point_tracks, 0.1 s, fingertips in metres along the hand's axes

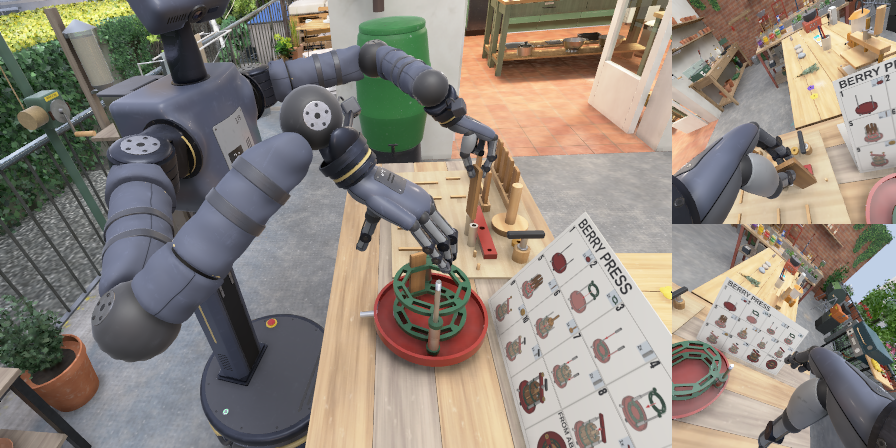R 94 34 542, 10 80 59, 95 9 -28, 96, tips 15 -12 123, 21 106 124, 4 106 125, -13 107 122, -28 104 102. L 323 -120 877, 12 88 45, -98 17 -7, 5, tips 15 -35 124, 24 -54 126, 7 -55 126, -10 -43 56, -22 -42 51. Base. Camera 745, -10 -80 -59
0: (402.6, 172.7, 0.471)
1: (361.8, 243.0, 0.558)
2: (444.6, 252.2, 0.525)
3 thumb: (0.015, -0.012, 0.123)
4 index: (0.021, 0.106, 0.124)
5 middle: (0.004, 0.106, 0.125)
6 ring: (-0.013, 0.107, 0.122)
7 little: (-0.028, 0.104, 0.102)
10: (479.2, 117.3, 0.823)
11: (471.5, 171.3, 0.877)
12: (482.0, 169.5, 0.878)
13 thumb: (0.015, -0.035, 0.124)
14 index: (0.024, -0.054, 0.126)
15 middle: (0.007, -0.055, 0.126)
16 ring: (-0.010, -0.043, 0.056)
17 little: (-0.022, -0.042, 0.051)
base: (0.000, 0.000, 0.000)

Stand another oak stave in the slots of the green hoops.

0: (402.4, 172.7, 0.470)
1: (361.6, 242.9, 0.558)
2: (444.5, 252.1, 0.525)
10: (475.8, 129.5, 0.778)
11: (469.5, 185.5, 0.831)
12: (478.1, 183.8, 0.833)
13 thumb: (0.017, -0.050, 0.119)
14 index: (0.022, -0.046, 0.122)
15 middle: (0.006, -0.047, 0.122)
16 ring: (-0.011, -0.043, 0.056)
17 little: (-0.021, -0.042, 0.051)
